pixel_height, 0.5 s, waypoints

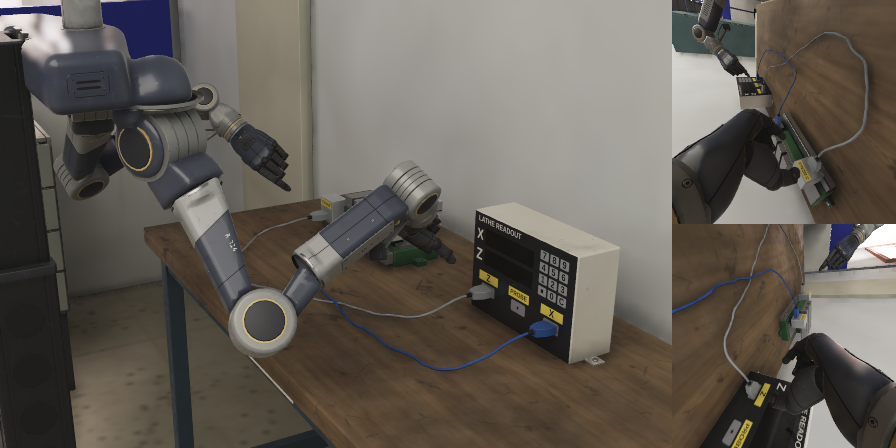R 171 559 1438, 62 71 33, -52 5 85, 31, tips 15 15 124, 15 79 126, 7 43 74, -10 40 66, -21 39 60. L -125 557 1864, 61 72 32, -39 -7 92, 32, tips 15 -15 124, 15 -79 126, 6 -44 74, -10 -40 66, -22 -39 59. Base. Camera 702, 0 33 94, 100 1 0

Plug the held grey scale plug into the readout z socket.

done
